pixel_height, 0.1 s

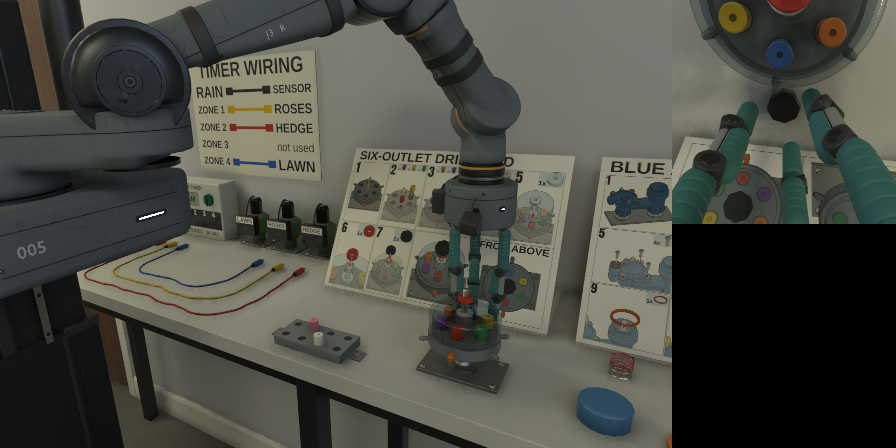R 204 334 645, 0 100 -1, -95 -1 -32, 44. Base. Camera 388, -1 28 96, 100 4 0

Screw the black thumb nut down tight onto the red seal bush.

R474307052
